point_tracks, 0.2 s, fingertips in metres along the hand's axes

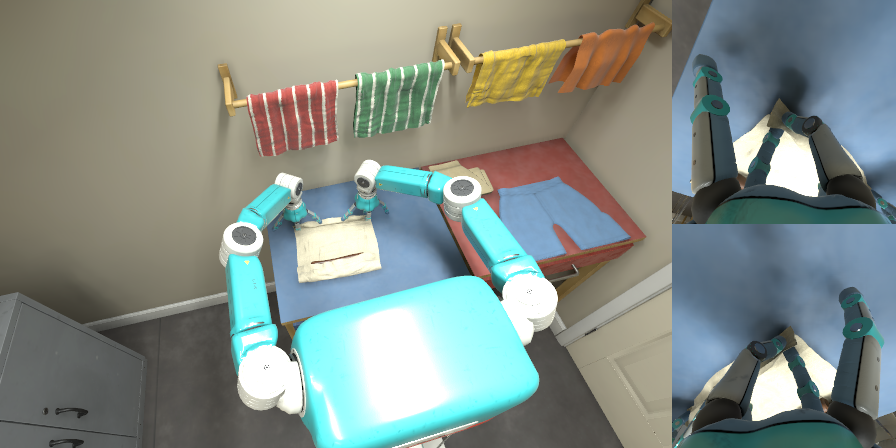R 107 -30 1271, 4 56 83, 17 81 -56, 0, tips 0 -6 125, 76 0 121, 0 7 125, -83 0 119. L -133 5 1261, 5 56 82, -18 -81 56, 0, tips 0 6 124, 85 0 117, 0 -7 124, -77 0 121. Base. Camera 1868, -5 -56 -83
0: (366.2, 193.1, 1.172)
1: (364.6, 212.2, 1.276)
2: (365.8, 216.7, 1.265)
3 thumb: (0.000, -0.006, 0.125)
4 index: (0.076, 0.000, 0.121)
5 middle: (0.000, 0.007, 0.125)
6 ring: (-0.083, 0.000, 0.119)
10: (292.3, 203.7, 1.162)
11: (296.9, 222.2, 1.266)
12: (297.6, 226.8, 1.255)
13 thumb: (0.000, 0.006, 0.124)
14 index: (0.085, 0.000, 0.117)
15 middle: (0.000, -0.007, 0.124)
16 ring: (-0.077, 0.000, 0.121)
base: (0.000, 0.000, 0.000)

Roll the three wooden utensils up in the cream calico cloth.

0: (366.9, 191.2, 1.150)
1: (365.3, 210.8, 1.255)
2: (366.5, 215.4, 1.244)
3 thumb: (0.000, 0.016, 0.111)
4 index: (0.075, 0.000, 0.122)
5 middle: (0.000, -0.023, 0.104)
6 ring: (-0.085, 0.000, 0.118)
10: (291.6, 202.1, 1.141)
11: (296.5, 221.1, 1.246)
12: (297.1, 225.8, 1.235)
13 thumb: (0.000, -0.014, 0.111)
14 index: (0.086, 0.000, 0.117)
15 middle: (0.000, 0.021, 0.104)
16 ring: (-0.075, 0.000, 0.121)
